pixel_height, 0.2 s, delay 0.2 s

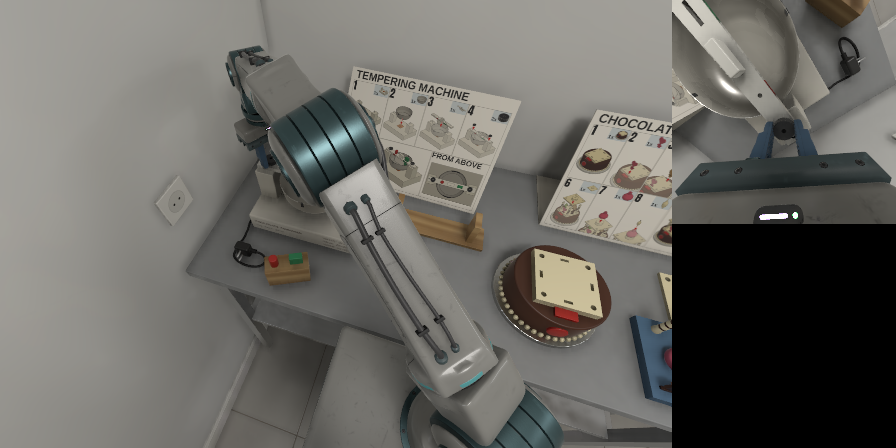R -157 543 560, 0 100 1, -75 0 -66, 28. Base. Camera 718, 0 83 56, 100 0 0

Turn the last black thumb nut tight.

R269158176499501500514 B500500500
